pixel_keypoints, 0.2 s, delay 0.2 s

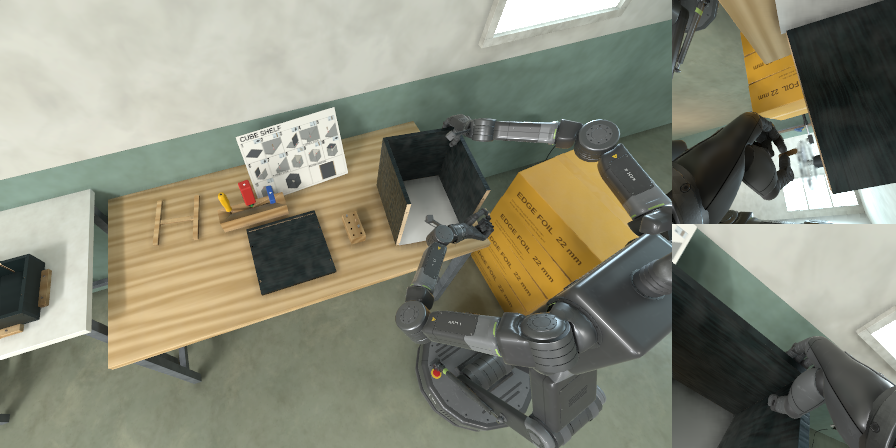R 436 -337 1363, -2 32 95, -25 -92 30, 47, tips 15 16 125, 21 78 125, 4 78 125, -12 78 121, -28 80 109. L 534 -40 1221, 74 -67 -10, -54 -50 -68, 0, tips 17 -36 106, 19 -53 108, 7 -44 67, -10 -42 60, -22 -40 54. Base. Camera 2033, -2 -51 -86

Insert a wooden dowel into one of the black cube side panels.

R622342502614383501607357503t500500500i500500500m500500500r500499500l500500500 L624506508651470502652475503t500499499i500502499m500500500r500500500l500500500 B500500500
